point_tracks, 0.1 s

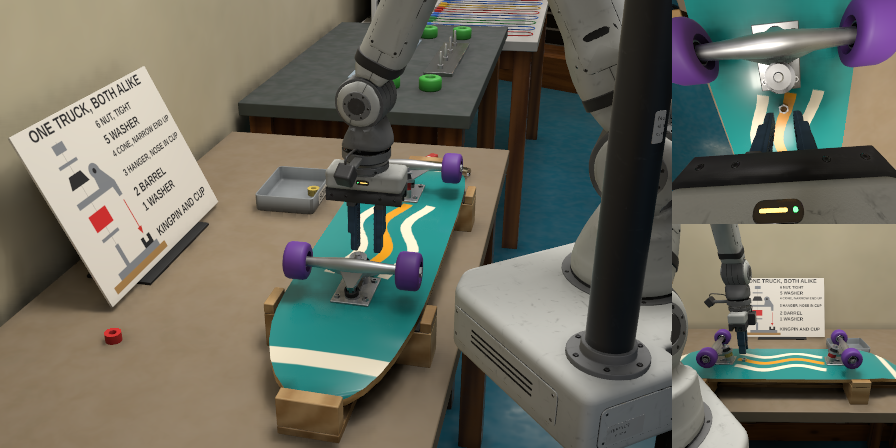R 46 27 1232, 2 89 45, -96 -10 25, 24. Base. Camera 1489, -3 -90 -43
0: (365.6, 166.6, 1.178)
1: (380.3, 242.5, 1.226)
2: (351.8, 239.3, 1.238)
base: (0.000, 0.000, 0.000)

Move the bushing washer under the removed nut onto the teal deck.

0: (355.3, 162.0, 1.119)
1: (377.2, 235.9, 1.180)
2: (342.8, 232.4, 1.193)
